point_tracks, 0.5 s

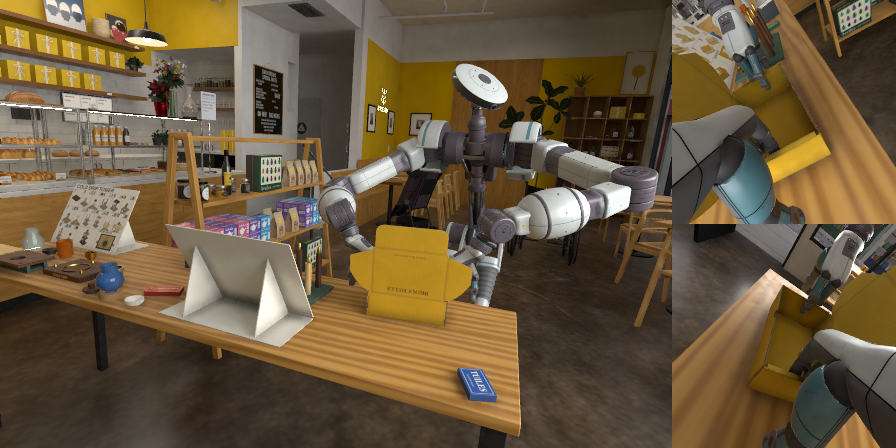R 97 202 1329, -13 97 22, 87 22 -43, 47, tips 21 12 153, 21 104 155, 8 54 93. L 373 224 1232, 9 98 19, 98 -5 -20, 47, tips 21 -12 153, 21 -105 155, 9 -54 93. Base. Camera 530, 4 -98 -21
0: (369.3, 249.1, 1.303)
1: (355.0, 280.4, 1.344)
2: (373.1, 286.1, 1.314)
3: (0.021, 0.012, 0.153)
4: (0.021, 0.104, 0.155)
5: (0.008, 0.054, 0.093)
10: (453.9, 257.9, 1.209)
11: (466.5, 294.9, 1.225)
12: (444.0, 295.3, 1.239)
13: (0.021, -0.012, 0.153)
14: (0.021, -0.105, 0.155)
15: (0.009, -0.054, 0.093)
base: (0.000, 0.000, 0.000)

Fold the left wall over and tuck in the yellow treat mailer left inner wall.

0: (369.4, 257.2, 1.305)
1: (353.8, 286.6, 1.352)
2: (371.5, 293.5, 1.324)
3: (0.021, 0.011, 0.153)
4: (0.021, 0.102, 0.155)
5: (0.008, 0.057, 0.096)
10: (453.3, 266.8, 1.212)
11: (465.9, 303.5, 1.228)
12: (443.6, 303.9, 1.241)
13: (0.021, -0.013, 0.153)
14: (0.021, -0.104, 0.155)
base: (0.000, 0.000, 0.001)
